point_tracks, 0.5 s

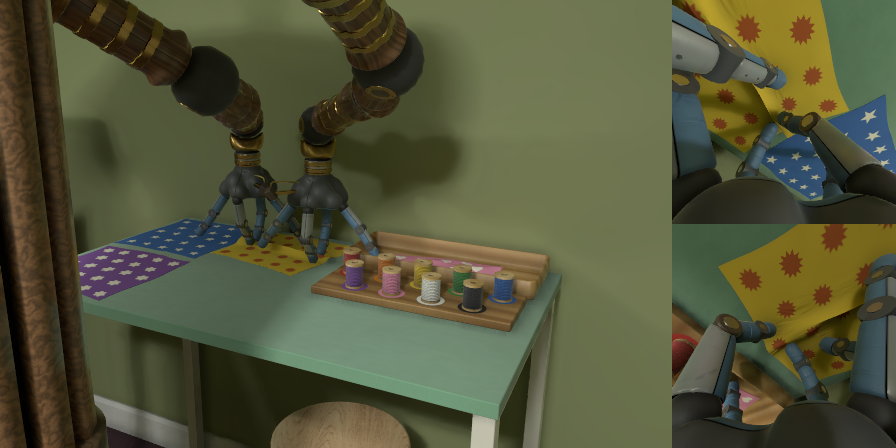R -40 63 1403, -1 97 26, 32 -24 92, 26, tips 0 -29 177, 134 0 167, 0 16 176, -133 0 167. L -203 37 1493, 0 96 27, -32 26 -91, 7, tips 0 -1 176, 137 0 165, 0 -27 176, -134 0 167. Base. Camera 1232, 0 -96 -27
0: (317.0, 198.8, 1.372)
1: (313.2, 254.3, 1.382)
2: (320.3, 248.5, 1.424)
3: (0.000, -0.029, 0.177)
4: (0.134, 0.000, 0.167)
5: (0.000, 0.016, 0.176)
6: (-0.133, 0.000, 0.167)
10: (247.7, 189.0, 1.461)
11: (247.0, 240.0, 1.481)
12: (252.0, 236.9, 1.505)
13: (0.000, -0.001, 0.176)
14: (0.137, 0.000, 0.165)
15: (0.000, -0.027, 0.176)
16: (-0.134, 0.000, 0.167)
base: (0.000, 0.000, 0.000)

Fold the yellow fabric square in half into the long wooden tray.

0: (317.0, 198.9, 1.372)
1: (313.4, 254.2, 1.383)
2: (320.1, 248.8, 1.422)
3: (0.000, -0.027, 0.178)
4: (0.137, 0.000, 0.164)
5: (0.000, 0.016, 0.177)
6: (-0.134, 0.000, 0.166)
10: (247.7, 188.9, 1.460)
11: (247.1, 239.9, 1.481)
12: (251.8, 236.9, 1.504)
13: (0.000, 0.001, 0.180)
14: (0.146, 0.000, 0.158)
15: (0.000, -0.023, 0.179)
16: (-0.146, 0.000, 0.157)
